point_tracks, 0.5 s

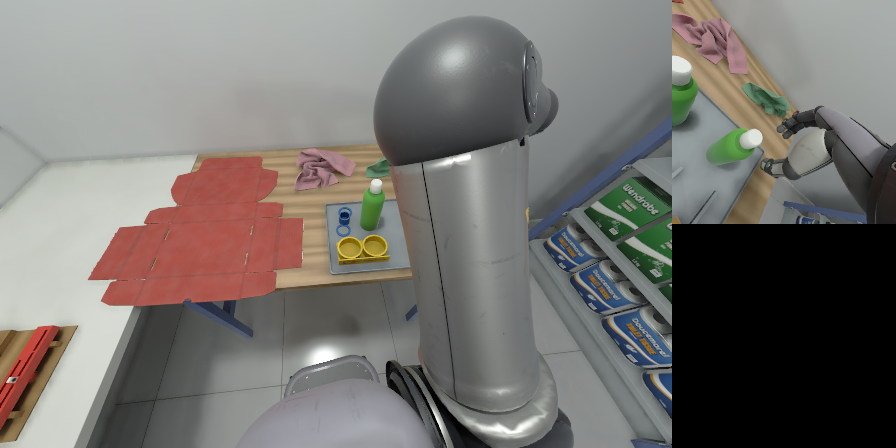R 259 -135 528, 0 59 81, -8 -80 59, 41, tips 13 13 104, 20 66 105, 5 67 105, -8 34 55. Base. Camera 573, 0 -59 -81
0: (469.2, 115.8, 0.431)
1: (449.7, 174.4, 0.510)
2: (440.1, 157.5, 0.546)
3: (0.013, 0.013, 0.104)
4: (0.020, 0.066, 0.105)
5: (0.005, 0.067, 0.105)
6: (-0.008, 0.034, 0.055)
base: (0.000, 0.000, 0.000)

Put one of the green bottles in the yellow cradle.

0: (457.5, 118.2, 0.444)
1: (440.0, 175.0, 0.523)
2: (431.4, 158.1, 0.559)
3: (0.013, 0.012, 0.104)
4: (0.020, 0.066, 0.106)
6: (-0.008, 0.034, 0.056)
